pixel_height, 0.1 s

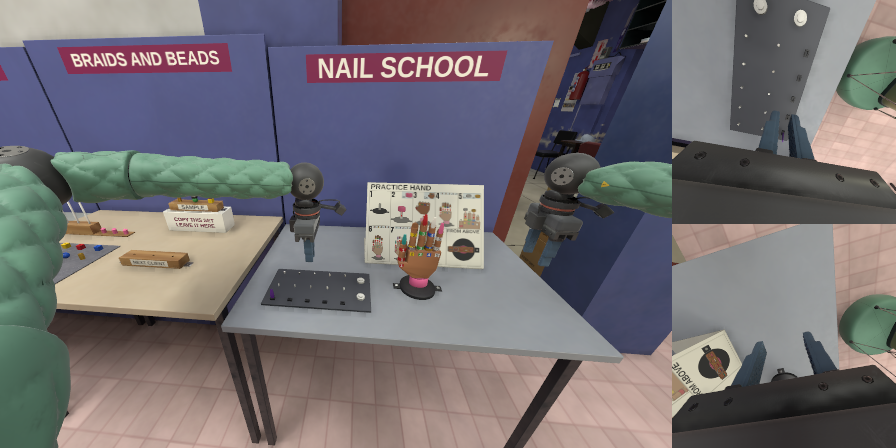R 513 340 521, 0 100 0, -11 0 -99, 53. L -72 367 560, 1 100 0, -8 0 -100, 14. Camera 521, 0 44 90, 100 0 0

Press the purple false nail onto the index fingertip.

R535253182 L292263127500501500500
